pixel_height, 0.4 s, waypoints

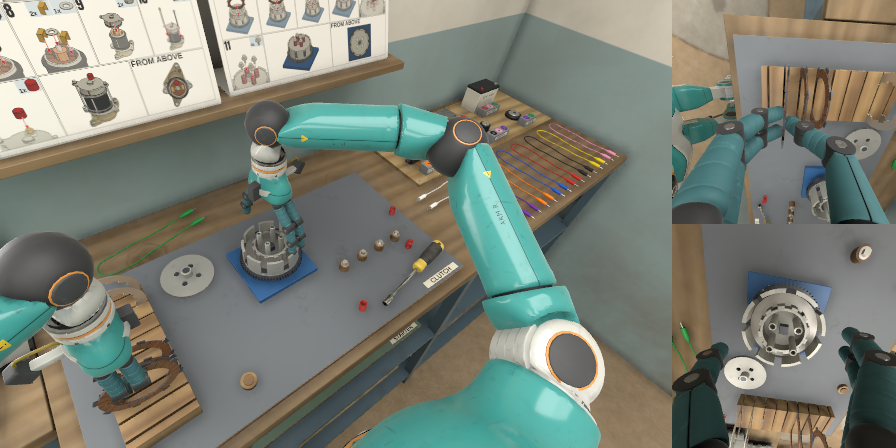R -82 550 500, -2 100 0, 78 1 -62, 126, tips 0 -72 145, 12 71 147, -12 71 147. L -234 520 188, 0 100 0, -61 0 79, 0, tips 0 8 145, 12 -7 147, -12 -8 146. Base. Camera 692, 7 73 68, 100 -9 0

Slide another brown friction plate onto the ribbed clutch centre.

R270225142500500500499t500497500i500503500m500503500 L153313252508514499500t500492497i500507497m500506497
